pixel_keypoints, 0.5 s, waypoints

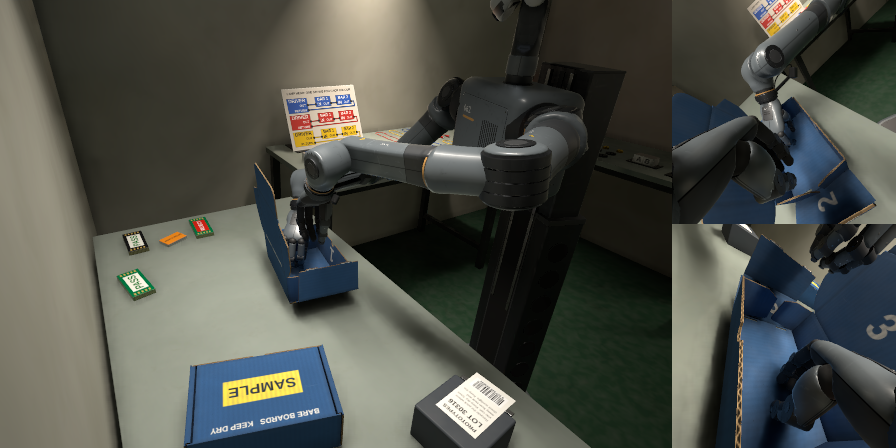R -99 100 1156, -3 89 46, -23 45 -86, 25, tips 17 27 123, 25 67 124, 6 69 124, -15 70 121. L -40 28 968, 3 94 34, 39 30 -87, 9, tips 17 -32 123, 24 -57 125, 6 -58 125, -14 -58 121. Base. Camera 644, 3 -89 -46

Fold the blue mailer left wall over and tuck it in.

R464502508468549511462564506t500498501i500501501m500500500r500500500 L498473383500555412486520444t500521500i503475500m500475500r497475499 B500500500
